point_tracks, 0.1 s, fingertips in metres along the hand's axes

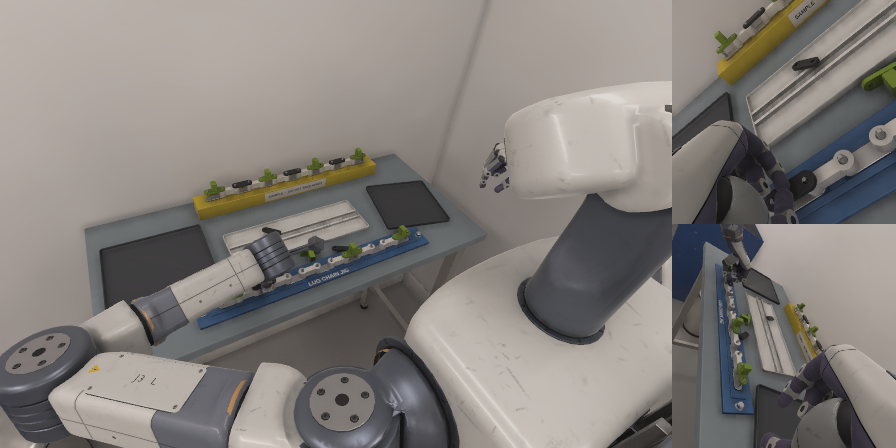R 379 -94 914, -33 70 63, -94 -26 -22, 15, tips 15 26 124, 15 67 125, 6 44 74, -10 40 66, -21 39 59. L -165 135 842, -7 74 66, 48 61 -63, 0, tips 17 -40 107, 19 -52 108, 6 -43 74, -10 -40 66, -21 -39 59. Base. Camera 712, 8 -74 -67
0: (522.5, 143.4, 0.839)
1: (496.5, 186.3, 0.918)
2: (484.4, 182.4, 0.911)
3 thumb: (0.015, 0.026, 0.124)
4 index: (0.015, 0.067, 0.125)
5 middle: (0.006, 0.044, 0.074)
6 ring: (-0.010, 0.040, 0.066)
7 little: (-0.021, 0.039, 0.059)
10: (258.0, 245.5, 0.763)
11: (263.1, 286.2, 0.836)
12: (259.9, 279.9, 0.849)
13 thumb: (0.017, -0.040, 0.107)
14 index: (0.019, -0.052, 0.108)
15 middle: (0.006, -0.043, 0.074)
16 ring: (-0.010, -0.040, 0.066)
17 little: (-0.021, -0.039, 0.059)
base: (0.000, 0.000, 0.000)

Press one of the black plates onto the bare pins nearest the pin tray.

0: (522.5, 143.4, 0.839)
1: (496.4, 186.3, 0.918)
2: (484.5, 182.4, 0.911)
3 thumb: (0.015, 0.025, 0.124)
5 middle: (0.006, 0.044, 0.075)
10: (258.1, 246.2, 0.764)
11: (263.2, 286.9, 0.837)
12: (260.0, 280.5, 0.850)
13 thumb: (0.018, -0.041, 0.105)
14 index: (0.020, -0.049, 0.106)
15 middle: (0.006, -0.043, 0.071)
16 ring: (-0.010, -0.040, 0.063)
17 little: (-0.021, -0.040, 0.057)
